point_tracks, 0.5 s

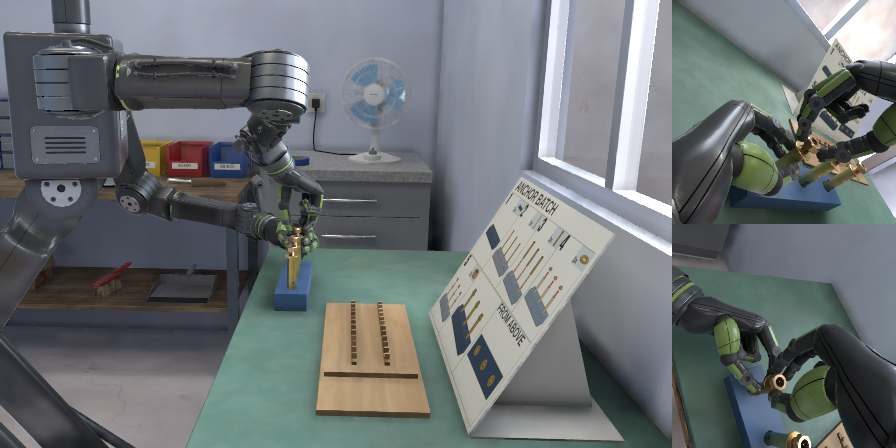R -81 5 1385, -3 98 21, 75 -11 65, 17, tips 15 30 124, 24 61 125, 6 61 125, -10 40 66, -22 39 60. L -82 44 1402, 10 36 -93, -99 0 -10, 11, tips 16 -33 124, 24 -59 126, 6 -59 125, -10 -43 56, -22 -42 51. Base. Camera 441, 2 -97 -23
0: (297.5, 168.6, 1.359)
1: (289.5, 226.5, 1.373)
2: (303.2, 224.5, 1.396)
3: (0.015, 0.030, 0.124)
4: (0.024, 0.061, 0.125)
5: (0.006, 0.061, 0.125)
6: (-0.010, 0.040, 0.066)
7: (-0.022, 0.039, 0.060)
10: (294.1, 223.2, 1.513)
11: (289.1, 243.8, 1.401)
12: (303.8, 243.7, 1.404)
13: (0.016, -0.033, 0.124)
14: (0.024, -0.059, 0.126)
15: (0.006, -0.059, 0.125)
16: (-0.010, -0.043, 0.056)
17: (-0.022, -0.042, 0.051)
base: (0.000, 0.000, 0.000)

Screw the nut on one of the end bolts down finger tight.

0: (297.7, 169.0, 1.359)
1: (291.4, 225.7, 1.384)
2: (301.0, 226.0, 1.385)
3: (0.017, 0.049, 0.118)
4: (0.023, 0.052, 0.122)
5: (0.006, 0.052, 0.121)
6: (-0.010, 0.040, 0.064)
7: (-0.021, 0.040, 0.058)
10: (293.9, 224.0, 1.513)
11: (291.4, 244.8, 1.401)
12: (300.8, 244.7, 1.403)
13: (0.017, -0.049, 0.118)
14: (0.022, -0.049, 0.122)
15: (0.005, -0.052, 0.122)
17: (-0.022, -0.041, 0.051)
